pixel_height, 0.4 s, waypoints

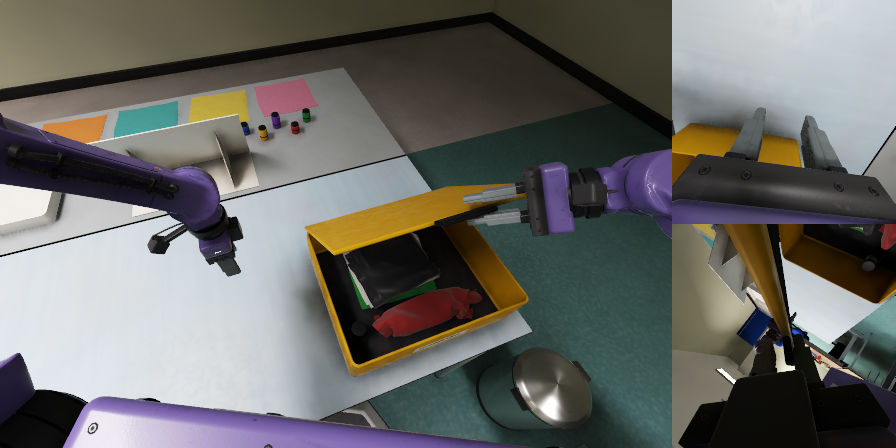R 222 377 299, -85 49 20, 24 69 -68, 25. L -224 557 306, 0 100 0, -34 0 94, 46. Base. Head 6 54. Camera 784, 0 81 58, 100 0 0

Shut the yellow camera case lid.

R477234378503495506499 L230258227 B500500500 E500500
